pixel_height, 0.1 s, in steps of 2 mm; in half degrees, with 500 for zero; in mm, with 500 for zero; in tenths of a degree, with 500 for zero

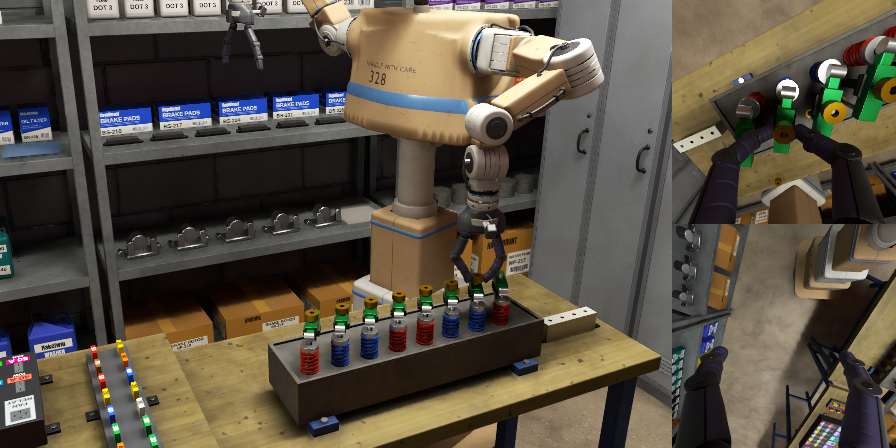R -247 248 1859, 0 100 0, 71 0 -71, 126, tips 0 -74 146, 0 74 147. L 284 586 1257, 0 100 0, -100 0 -6, 19, tips 0 18 146, 0 -17 146. Base. Camera 1582, 0 35 93, 100 0 0

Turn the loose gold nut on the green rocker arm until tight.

R241061667 L476274498500558500485t500484494i500521491 B500500500
